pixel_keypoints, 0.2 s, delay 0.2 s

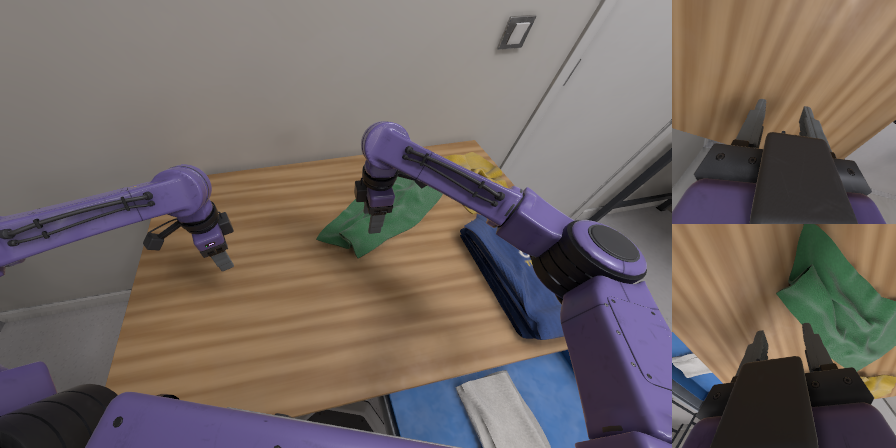R 87 -13 650, 0 61 79, -12 -78 61, 51. L -260 71 624, 0 62 79, 46 70 -55, 50. Base. Head 8 52. Camera 1487, 0 -62 -79

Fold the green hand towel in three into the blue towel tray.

R543434502540507501534474501 L369494503392560503386527503 B496500516 E500500
